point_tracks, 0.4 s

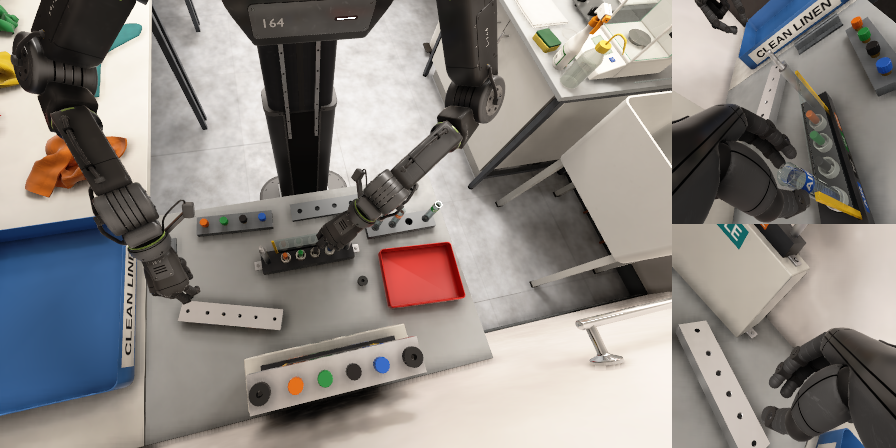R -297 120 614, -7 36 93, 37 88 -31, 16, tips 13 25 104, 20 54 105, 5 54 105, -8 34 56, -18 33 50. L -9 32 730, -10 34 93, 85 -45 26, 28, tips 12 -19 105, 20 -60 106, 5 -59 105, -9 -35 54, -18 -33 48. Base. Camera 829, 8 -36 -93
0: (162.5, 269.0, 0.502)
1: (187.7, 273.8, 0.620)
2: (191.5, 290.3, 0.608)
3: (0.013, 0.025, 0.104)
4: (0.020, 0.054, 0.105)
5: (0.005, 0.054, 0.105)
6: (-0.008, 0.034, 0.056)
7: (-0.018, 0.033, 0.050)
10: (336.5, 218.4, 0.618)
11: (339.6, 231.6, 0.737)
12: (322.6, 240.8, 0.724)
13: (0.012, -0.019, 0.105)
14: (0.020, -0.060, 0.106)
15: (0.005, -0.059, 0.105)
16: (-0.009, -0.035, 0.054)
17: (-0.018, -0.033, 0.048)
base: (0.000, 0.000, 0.000)

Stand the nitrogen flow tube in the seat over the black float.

0: (162.6, 268.9, 0.502)
1: (187.7, 273.7, 0.620)
2: (191.5, 290.2, 0.608)
7: (-0.017, 0.033, 0.049)
10: (347.2, 205.4, 0.581)
11: (348.8, 221.1, 0.699)
12: (331.5, 231.4, 0.686)
16: (-0.009, -0.034, 0.055)
17: (-0.018, -0.033, 0.049)
